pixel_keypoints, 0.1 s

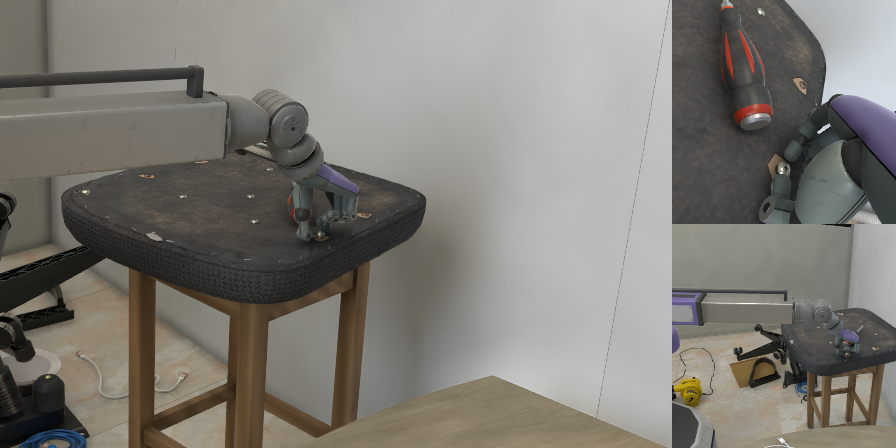R -23 21 1607, -1 95 30, 63 -23 74, 2, tips 18 32 104, 18 63 104, 7 35 85, -9 31 76, -18 31 69. Camera 783, 7 -93 -35

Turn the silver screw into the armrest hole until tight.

R477405499483526498488516503t500500500i500501500m500501502r500500501l500501502
